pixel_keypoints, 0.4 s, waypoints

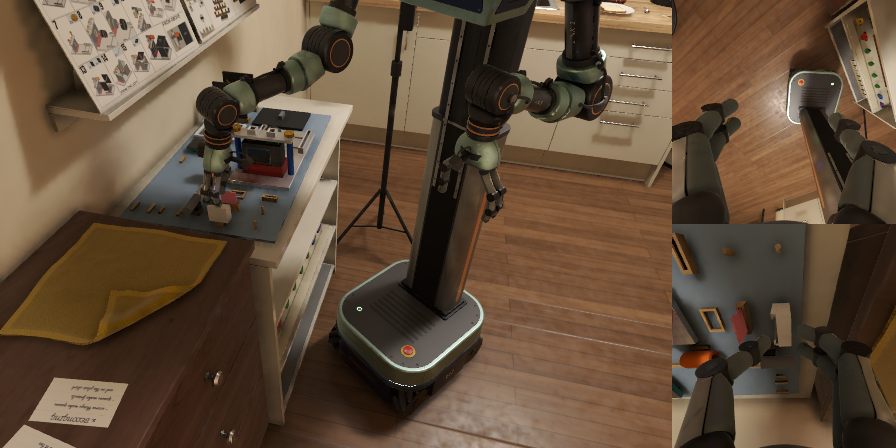R -287 -71 1158, -16 74 65, -19 62 -76, 29, tips 0 -24 145, 12 22 147, -12 22 147. L 264 -50 967, -2 77 63, -65 -49 58, 100, tips 0 60 146, 12 -58 147, -12 -58 147. Base. Camera 789, 2 -77 -63

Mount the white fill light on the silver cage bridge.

R382405513386455514377476510t500500501i500500500m500500500 L640385500604441502653484498t500499500i500500500m500500500 B500500500
